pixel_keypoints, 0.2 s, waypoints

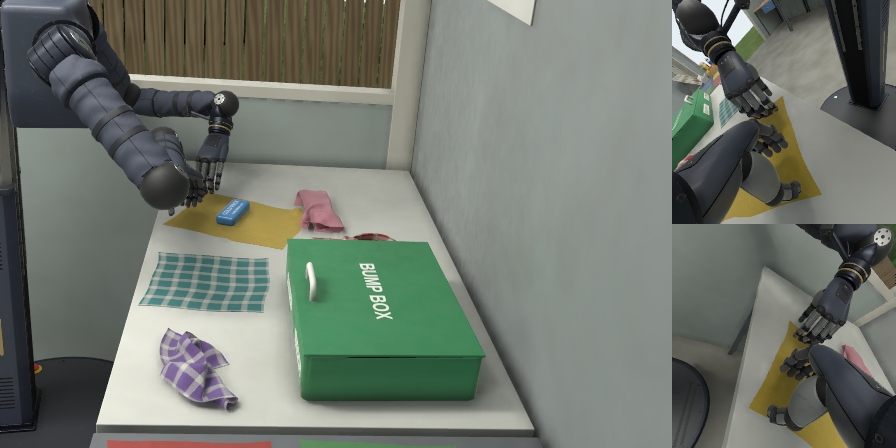R -391 -45 2041, -9 92 39, 29 -35 89, 52, tips 15 14 124, 21 81 126, 4 80 125, -13 81 121, -27 83 109. L -345 -105 2190, -7 92 40, 20 -38 91, 52, tips 15 -14 124, 21 -80 125, 4 -81 125, -13 -81 122, -28 -83 109. Base. Camera 832, 8 -92 -39

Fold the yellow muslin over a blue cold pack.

R341405506334478508346466505i500500499m500500500r500500500l500500500 L370378503375436503364449503t500500500i500500500r500500500l500500500 B500500500
